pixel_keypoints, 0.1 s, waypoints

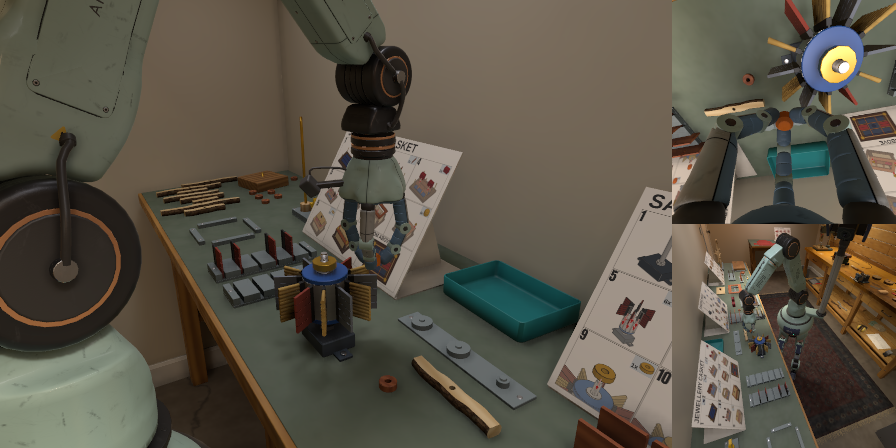R 53 47 702, 2 94 35, 24 -34 91, 15, tips 0 -15 146, 13 8 146, -14 8 147. Base. Camera 455, -3 -94 -34

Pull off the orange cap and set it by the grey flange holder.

R639531439626653461639649424t500505498i492497496m511494494 B500500500
